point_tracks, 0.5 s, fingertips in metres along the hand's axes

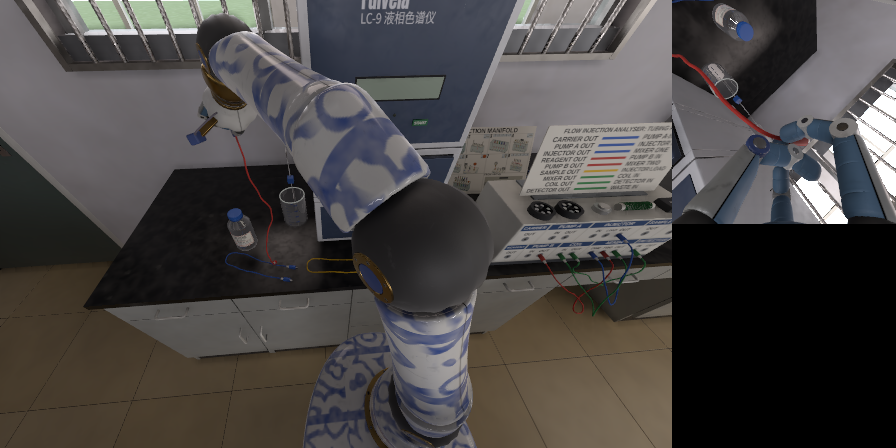R -235 -217 529, -40 0 91, -36 -92 -16, 13, tips 0 28 102, 8 0 127, -8 0 127. Base. Head -5 47. Camera 748, 0 -68 -73
0: (229.8, 100.4, 0.419)
1: (233.1, 133.1, 0.531)
2: (226.7, 118.4, 0.526)
3 thumb: (0.000, 0.028, 0.102)
4 index: (0.008, 0.000, 0.127)
5 middle: (-0.008, 0.000, 0.127)
base: (0.000, 0.000, 0.000)
head: (-0.086, 0.821)

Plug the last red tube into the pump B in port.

0: (229.9, 61.1, 0.373)
1: (227.6, 100.8, 0.482)
2: (219.8, 84.0, 0.473)
3 thumb: (0.000, 0.028, 0.103)
4 index: (-0.008, -0.001, 0.116)
5 middle: (0.008, 0.000, 0.116)
